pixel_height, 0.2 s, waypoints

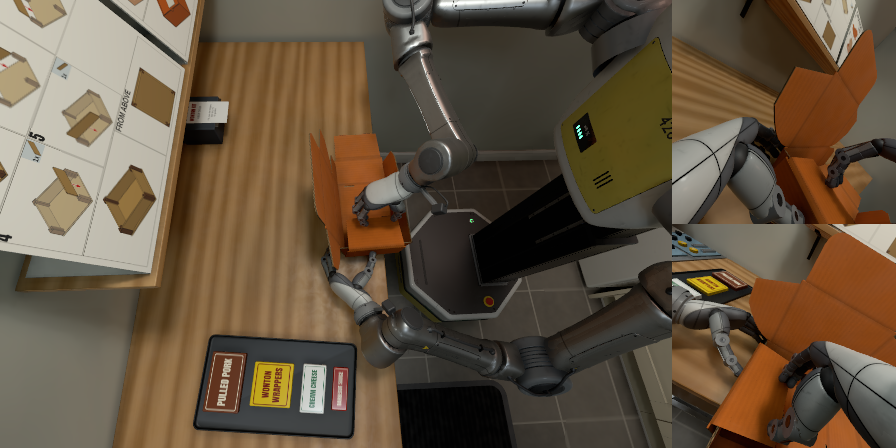R 129 714 275, 12 99 -12, -99 12 0, 54, tips 13 16 134, 25 86 135, 6 86 135, -12 87 131. L 63 748 201, 25 32 92, 97 -12 -22, 81, tips 11 -2 134, 24 -100 136, 7 -99 135, -12 -100 131. Base. Camera 814, 3 94 34, 100 -3 0

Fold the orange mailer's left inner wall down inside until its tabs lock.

R380218102501500500504t500498500i500501500m500501500r500501500 L352250066500500500501t500500499i500500500m500500500r500500500 B500500500
